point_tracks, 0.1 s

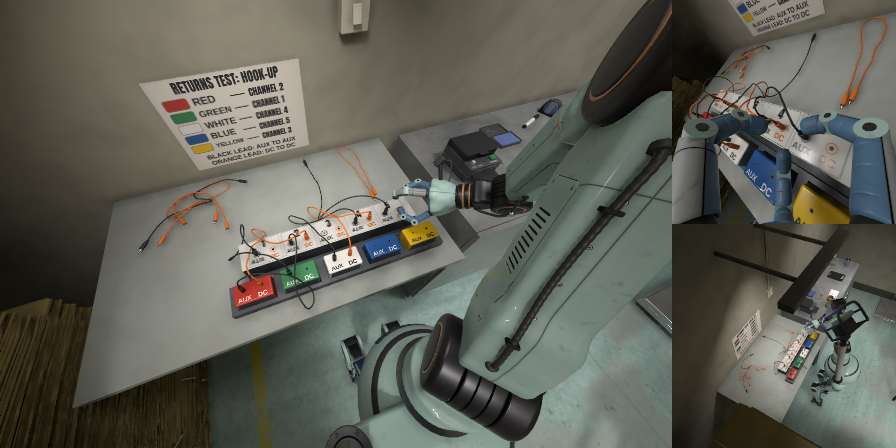R 170 -68 625, -82 -2 57, 56 20 81, 40, tips 0 -28 133, 24 14 133, -24 14 133. Base. Camera 1503, 0 -53 -85
0: (442.9, 196.4, 0.557)
1: (392.0, 195.4, 0.601)
2: (399.3, 201.5, 0.649)
3: (0.000, -0.028, 0.133)
4: (0.024, 0.014, 0.133)
5: (-0.024, 0.014, 0.133)
base: (0.000, 0.000, 0.000)

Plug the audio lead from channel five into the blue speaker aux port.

0: (446.1, 185.6, 0.534)
1: (393.0, 188.4, 0.581)
2: (401.1, 192.9, 0.628)
3: (0.000, -0.028, 0.134)
4: (0.024, 0.013, 0.133)
